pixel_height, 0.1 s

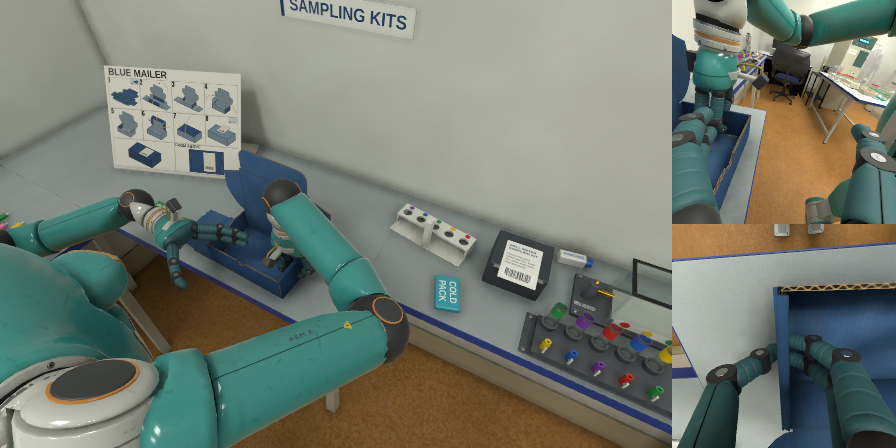R -100 693 513, 2 100 3, -86 0 50, 4, tips 0 -11 144, 12 10 144, -12 10 145. L -252 591 466, 83 15 -54, -52 -19 -83, 126, tips 0 83 141, 12 -83 142, -12 -83 142. Base. Camera 724, -1 72 69, 100 1 0

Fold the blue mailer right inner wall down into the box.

R296270031500500500496t500514493i500490496m500488495 L233271127495498494500t500500501i500500500m500500500 B500500500
